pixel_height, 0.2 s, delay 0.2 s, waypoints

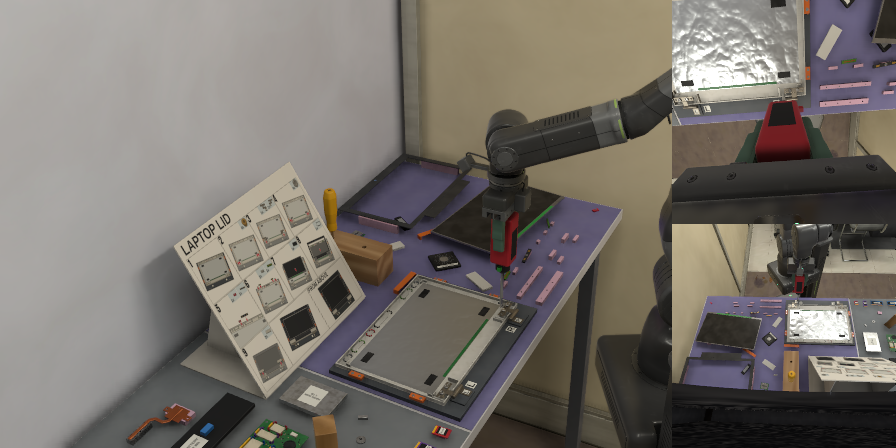R 263 936 1454, 0 100 -1, 54 1 84, 42. Base. Camera 1142, -4 52 86, 100 7 0

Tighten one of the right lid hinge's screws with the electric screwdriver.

R506239193501500500490 B500500500
